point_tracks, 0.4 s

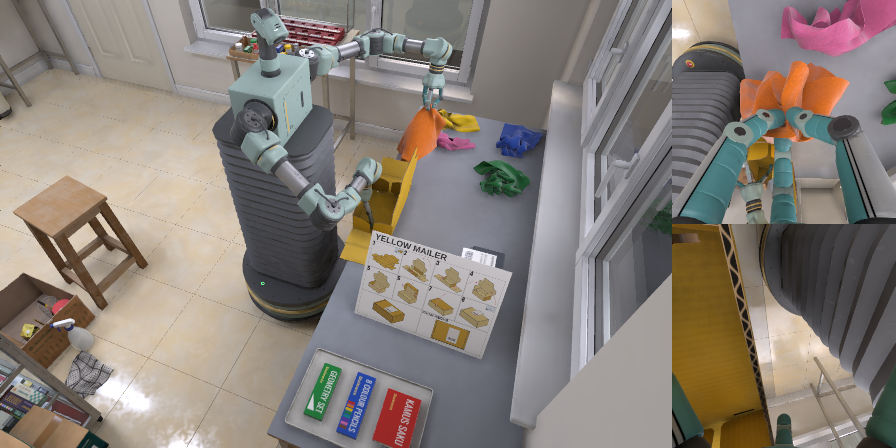R 74 -71 1754, -18 52 84, -57 -75 34, 142, tips 0 -109 127, 96 55 129, -93 54 130. L 404 -508 1886, -6 81 58, 99 -4 15, 4, tips 0 11 146, 4 -5 149, -11 -8 145. Base. Camera 2036, -3 -67 -75
0: (360.3, 188.1, 1.653)
1: (365.3, 220.4, 1.726)
2: (341.8, 190.8, 1.781)
3: (0.000, -0.109, 0.127)
4: (0.096, 0.055, 0.129)
5: (-0.093, 0.054, 0.130)
10: (433.5, 78.2, 1.817)
11: (430.8, 106.0, 1.888)
12: (425.5, 106.0, 1.884)
13: (0.000, 0.011, 0.146)
14: (0.004, -0.005, 0.149)
15: (-0.011, -0.008, 0.145)
base: (0.000, 0.000, 0.000)

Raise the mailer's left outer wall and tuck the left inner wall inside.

0: (361.2, 192.5, 1.659)
1: (363.2, 223.3, 1.743)
2: (340.9, 191.7, 1.782)
3: (0.000, -0.097, 0.136)
4: (0.095, 0.054, 0.129)
5: (-0.097, 0.055, 0.127)
10: (434.6, 75.5, 1.819)
11: (435.2, 103.5, 1.893)
12: (423.2, 103.4, 1.884)
13: (0.000, -0.017, 0.128)
14: (-0.033, 0.019, 0.111)
15: (0.019, 0.010, 0.120)
